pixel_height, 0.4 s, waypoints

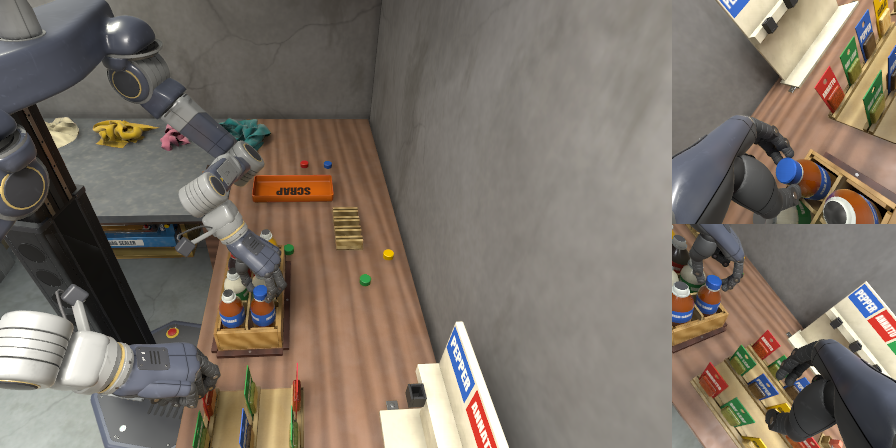R -208 590 285, 0 100 -1, 91 0 42, 37, tips 15 21 125, 23 73 125, 6 73 126, -10 40 66, -21 39 60. L -134 673 543, 1 100 -2, -92 1 39, 31, tips 14 -22 124, 24 -68 125, 6 -68 125, -10 -43 56, -22 -41 51. Base. Camera 834, 2 66 75, 100 -4 0

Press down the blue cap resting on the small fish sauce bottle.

R181390244500500500501t500501500i501500500m500501500r500500500l500500500 L260286177500500500507t500502500i499495500m500495500r500501507l501502507 B500500500
